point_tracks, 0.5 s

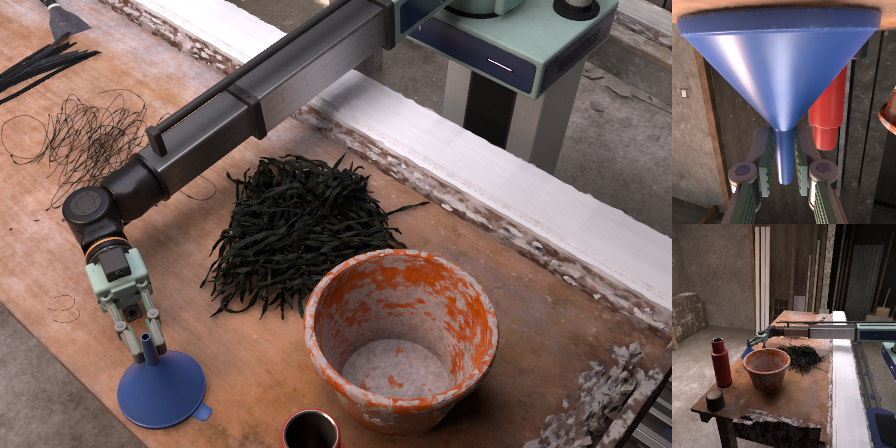R -236 151 978, 46 70 -55, 89 -34 32, 16. Camera 906, 0 -68 -73
0: (116.2, 273.6, 1.044)
1: (132.0, 349.5, 0.972)
2: (159.7, 338.3, 0.983)

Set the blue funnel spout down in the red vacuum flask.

0: (117.8, 277.1, 1.040)
1: (125.9, 356.8, 0.966)
2: (169.4, 339.2, 0.984)
